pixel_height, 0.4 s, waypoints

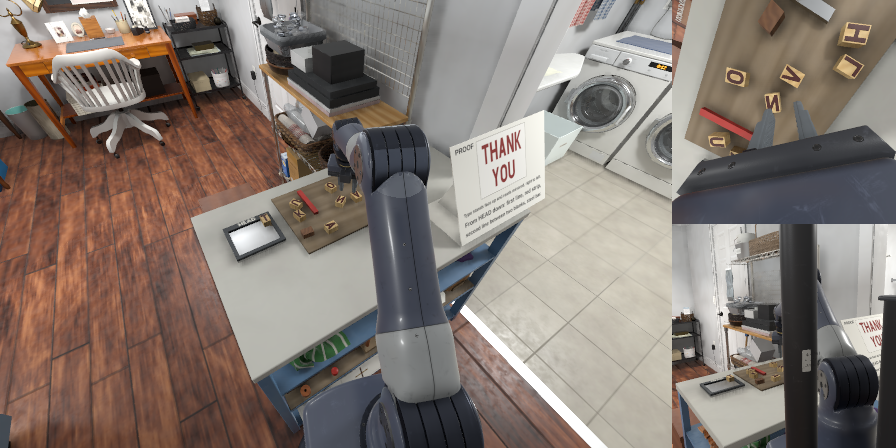R 39 592 710, 4 97 23, 98 1 -22, 30. Base. Head -12 47. Camera 688, 0 73 68, 100 0 0

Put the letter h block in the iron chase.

R380181093493536502500 B500500500 E501500
